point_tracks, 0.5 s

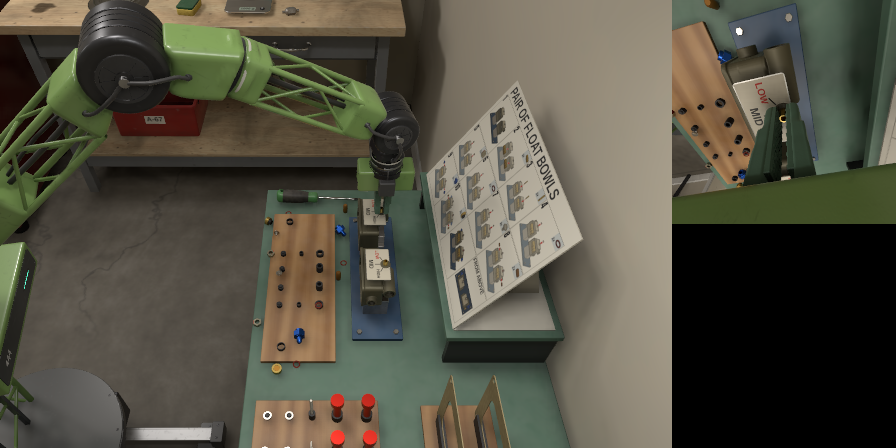R 98 -25 1170, -1 67 74, 100 -2 3, 8. Base. Camera 1866, 1 -67 -75
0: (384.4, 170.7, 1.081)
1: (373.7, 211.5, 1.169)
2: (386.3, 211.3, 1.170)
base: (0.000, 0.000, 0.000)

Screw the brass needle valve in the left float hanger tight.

0: (384.5, 170.0, 1.080)
1: (375.7, 209.6, 1.172)
2: (384.5, 211.9, 1.168)
